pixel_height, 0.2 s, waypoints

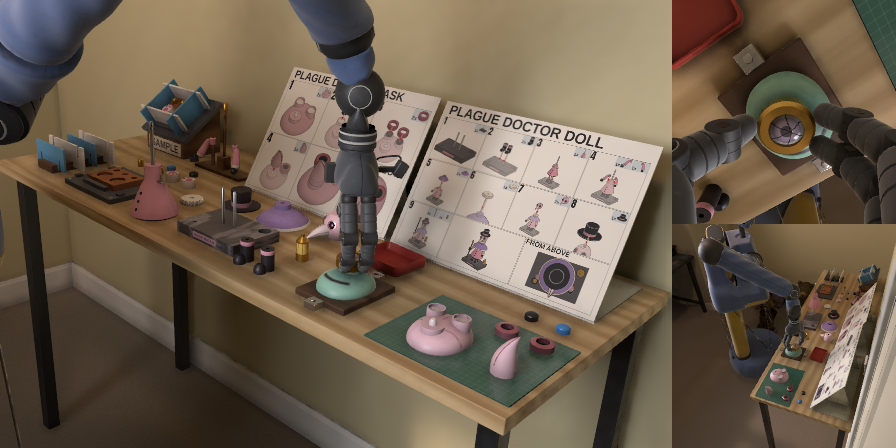R 48 488 1141, 0 100 -1, 15 -1 -99, 46, tips 0 -34 177, 15 34 179, -15 34 178. Base. Camera 559, 2 36 93, 100 -5 0

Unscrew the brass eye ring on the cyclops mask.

R350251071500547500507t500497500i500504500m500502500
